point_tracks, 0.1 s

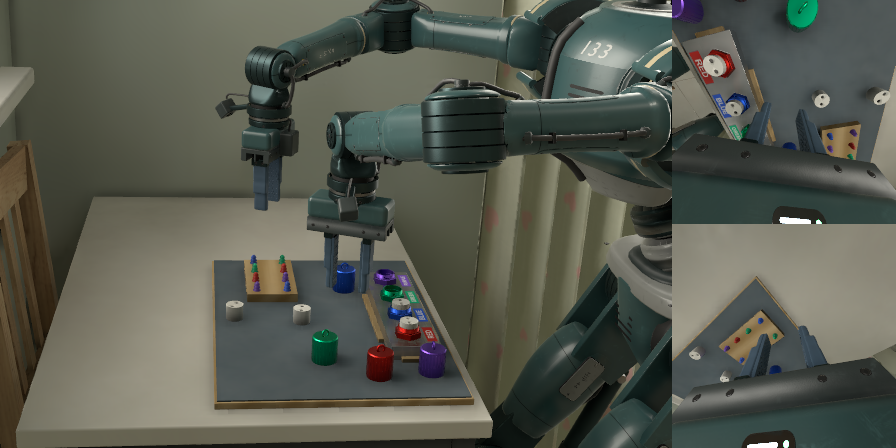R -109 -42 1610, -4 94 34, 32 -31 90, 40. L 16 78 1407, -4 94 33, -95 -14 27, 36. Base. Camera 622, 5 -94 -33
0: (268.0, 123.5, 1.570)
1: (259.1, 202.3, 1.583)
2: (273.5, 191.6, 1.638)
10: (350.9, 197.1, 1.367)
11: (327.5, 275.9, 1.415)
12: (365.9, 282.2, 1.399)
base: (0.000, 0.000, 0.000)

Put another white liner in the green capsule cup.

0: (267.9, 123.4, 1.570)
1: (259.0, 202.2, 1.583)
2: (273.4, 191.5, 1.637)
10: (317.4, 203.0, 1.372)
11: (295.1, 281.2, 1.420)
12: (333.0, 287.7, 1.404)
